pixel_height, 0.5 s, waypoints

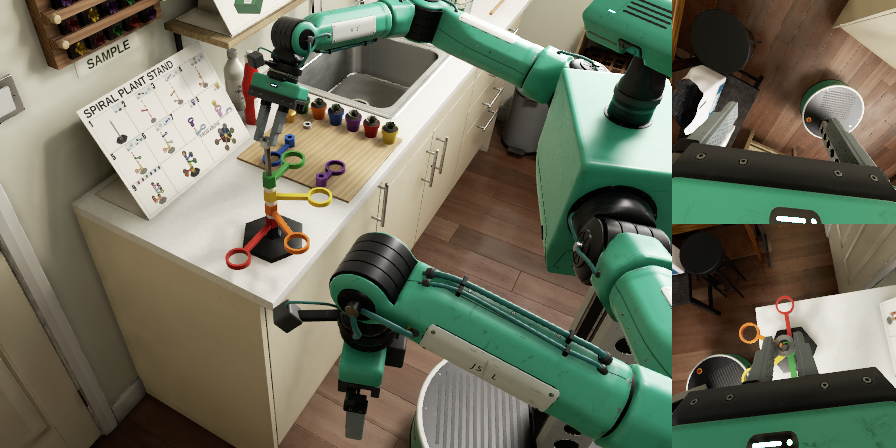R -127 684 976, -27 83 -49, -87 0 49, 24. L 49 645 383, 0 100 0, 18 0 98, 110. Base. Camera 979, 2 69 73, 100 -3 0

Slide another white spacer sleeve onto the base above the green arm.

R267165222500500500476 L361385335500500500500 B500500500
